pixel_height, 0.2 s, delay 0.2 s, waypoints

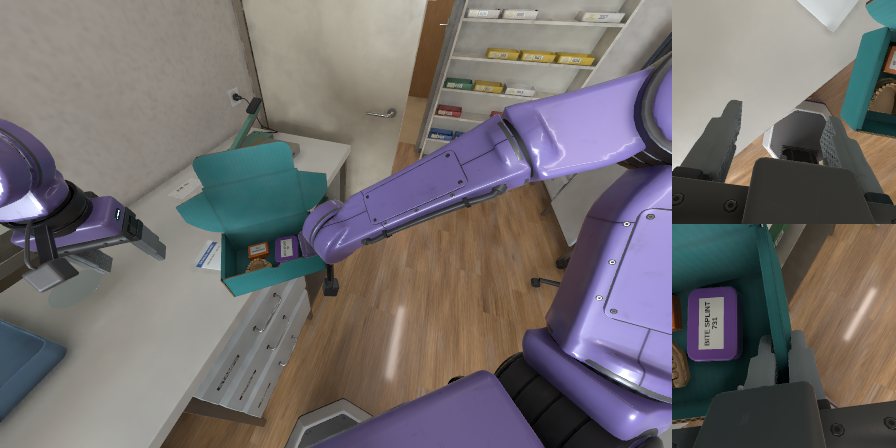R -39 425 336, -18 82 54, 95 1 31, 13. L -341 316 223, -7 98 20, 95 0 32, 70. Base. Camera 597, 0 73 69, 100 0 0

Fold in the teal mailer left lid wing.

R318243172501501500487 L131256282500500500500 B500500648
